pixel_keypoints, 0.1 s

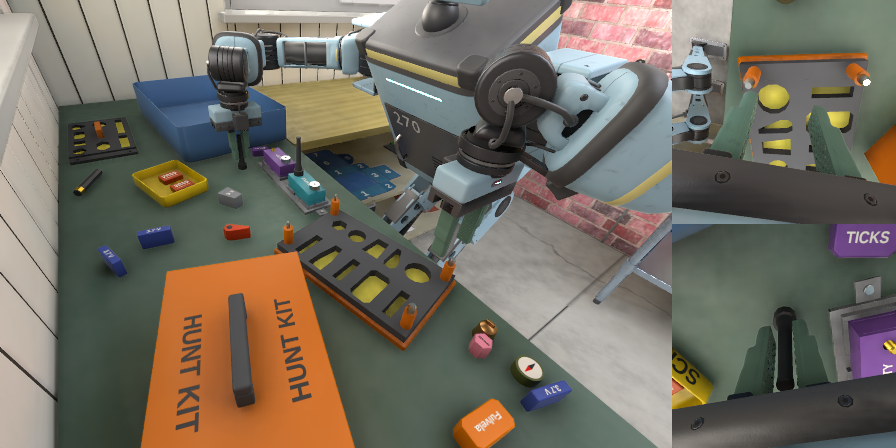R -246 -183 809, -7 78 62, 84 -29 46, 17. L 167 23 446, -6 78 62, -83 30 -47, 45. Base. Camera 419, 7 -78 -62

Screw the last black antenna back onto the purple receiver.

R398323500400394505408392495 B500500500
